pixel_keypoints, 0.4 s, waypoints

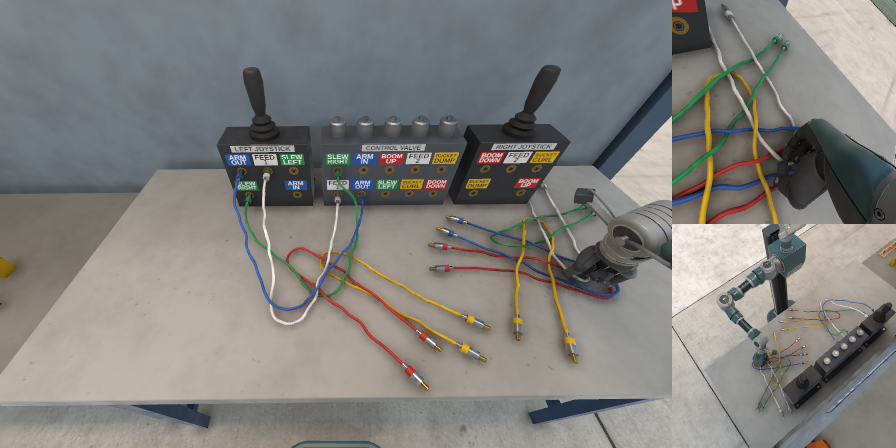R 521 116 588, -26 66 71, 91 -8 41, 0, tips 18 37 106, 19 53 108, 6 43 68, -10 40 61, -21 40 55. Base. Head 0 47. Camera 521, 0 -68 -73

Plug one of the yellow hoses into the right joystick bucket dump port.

R791527446732570477744573464t499494500i499510500m500500503r500501505l500498504 B500500500
